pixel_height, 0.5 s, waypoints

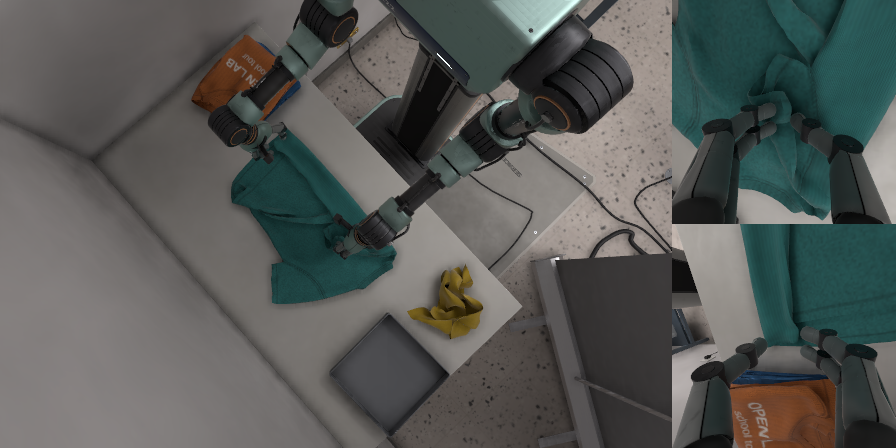R -161 1241 348, 31 95 10, -76 31 -58, 36, tips 0 -27 146, 12 26 146, -12 26 147. L 33 1294 87, -28 96 -5, 60 21 77, 15, tips 0 16 146, 12 -17 146, -12 -16 147. Base. Camera 1322, 0 99 10, 100 0 0

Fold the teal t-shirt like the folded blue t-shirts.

R273142081499500500501t500500500i500501500m500501500 L344242027500500500485t500490500i500507501m500510500 B499500500
